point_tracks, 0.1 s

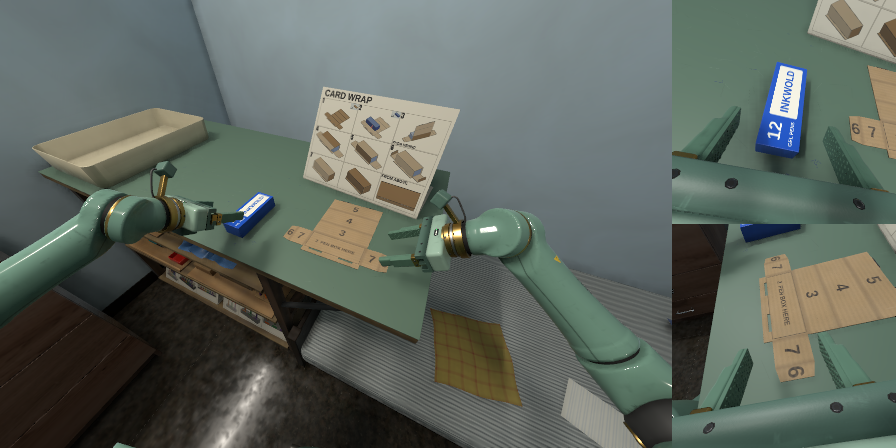R 121 52 496, -75 17 64, 40 -65 64, 70. L -281 -34 557, 32 -11 94, 92 29 -28, 88. Base. Camera 456, 0 -71 -70
0: (447.3, 239.5, 0.419)
1: (384.1, 261.9, 0.467)
2: (394.2, 232.7, 0.525)
10: (173.7, 212.5, 0.445)
11: (239.2, 215.2, 0.542)
12: (205.6, 203.6, 0.573)
base: (0.000, 0.000, 0.000)

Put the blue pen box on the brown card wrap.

0: (447.0, 239.8, 0.420)
1: (384.0, 262.1, 0.468)
2: (394.1, 233.0, 0.526)
10: (174.3, 212.9, 0.446)
11: (239.6, 215.6, 0.543)
12: (206.0, 203.9, 0.574)
